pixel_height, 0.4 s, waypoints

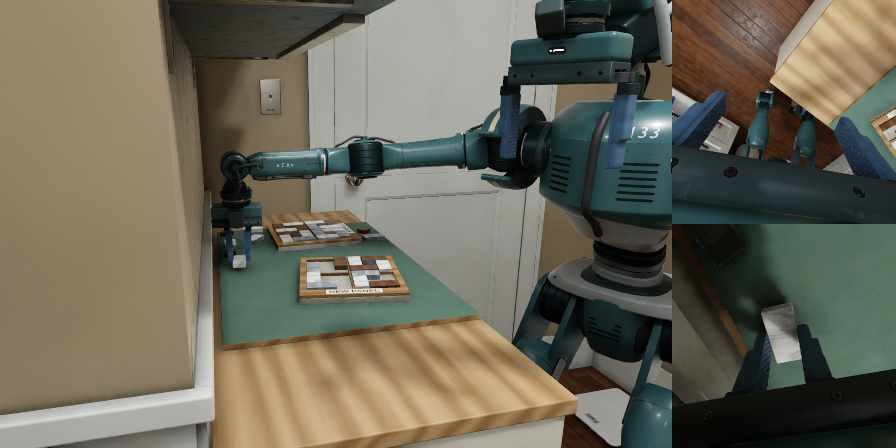R -225 356 1080, 0 100 0, 99 0 15, 28. L 247 62 552, 0 100 0, -64 0 77, 110. Base. Camera 398, 0 25 97, 100 1 0

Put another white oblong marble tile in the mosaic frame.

R249246067500501500494 L556151335 B500500500
